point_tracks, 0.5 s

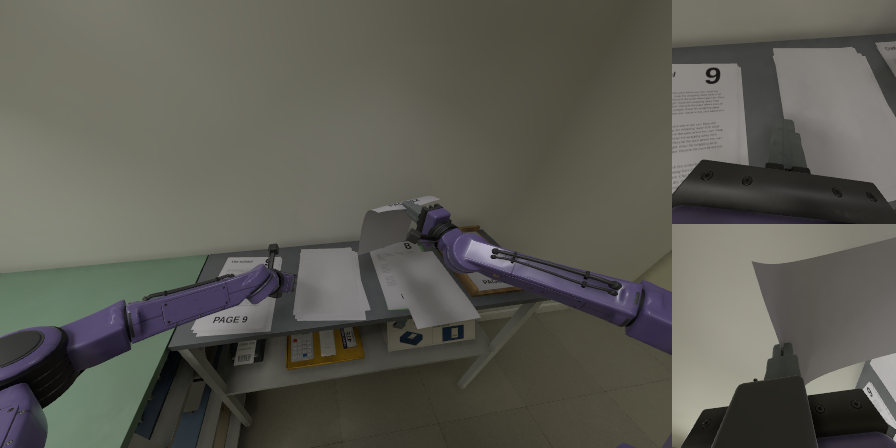R 207 -50 641, -36 -56 75, 0 80 60, 2. L -150 179 734, 17 18 97, 97 14 -20, 0. Base. Camera 1510, 0 -81 -59
0: (436.9, 229.7, 0.552)
1: (408.2, 202.2, 0.635)
2: (406.7, 208.7, 0.648)
10: (273.0, 280.0, 0.617)
11: (291.9, 278.1, 0.732)
12: (286.3, 276.9, 0.736)
base: (0.000, 0.000, 0.000)

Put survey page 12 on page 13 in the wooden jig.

0: (482.2, 228.1, 0.585)
1: (452.8, 198.6, 0.662)
2: (450.2, 203.9, 0.676)
10: (272.9, 280.0, 0.617)
11: (291.9, 278.1, 0.732)
12: (286.2, 277.0, 0.736)
